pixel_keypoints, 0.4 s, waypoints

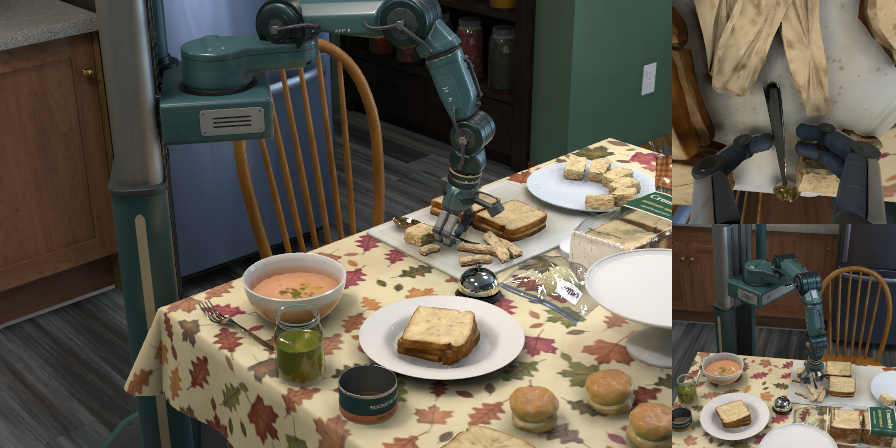R 220 30 2110, -10 85 52, -60 36 -71, 20, tips 0 -17 108, 10 17 109, -10 16 109. Camera 918, -3 -91 -41

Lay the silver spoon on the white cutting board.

R625432498621507499608521497t500500500i500502501m500500500
